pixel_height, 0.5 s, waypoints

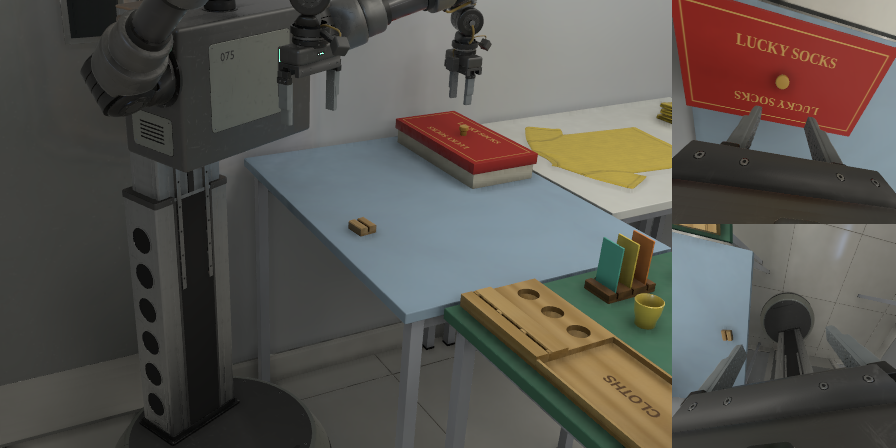R -36 442 1389, 0 100 0, -64 0 -77, 110. L 355 631 2137, 1 100 0, 44 0 -90, 60. Base. Camera 822, 1 43 90, 100 -3 0

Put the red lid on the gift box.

R308109380500500500500 L446089222500500501500
